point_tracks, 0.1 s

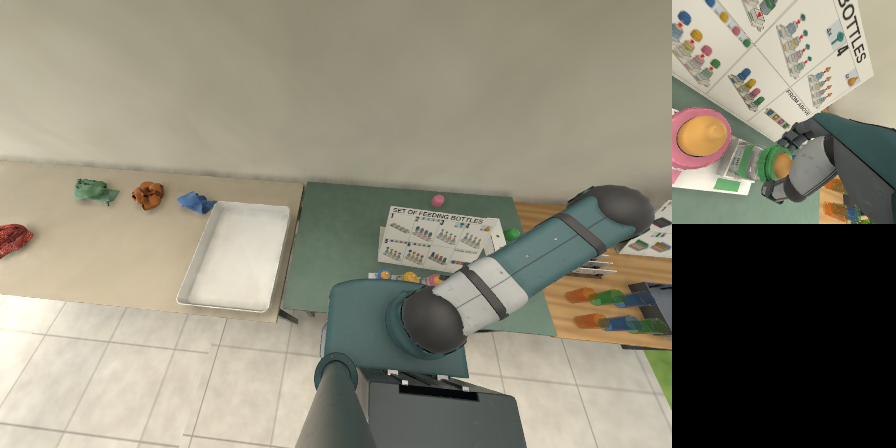R 512 233 897, 20 71 68, 51 -67 54, 52, tips 14 14 125, 24 82 126, 6 80 126. Base. Camera 1037, 0 -47 -88
0: (468.9, 263.8, 0.816)
1: (461.0, 288.6, 0.878)
2: (464.7, 274.2, 0.916)
3: (0.014, 0.014, 0.125)
4: (0.024, 0.082, 0.126)
5: (0.006, 0.080, 0.126)
base: (0.000, 0.000, 0.000)

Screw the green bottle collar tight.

0: (480.6, 267.7, 0.804)
1: (459.3, 285.5, 0.886)
2: (467.1, 277.7, 0.909)
3: (0.016, 0.016, 0.125)
4: (0.023, 0.079, 0.126)
5: (0.006, 0.078, 0.126)
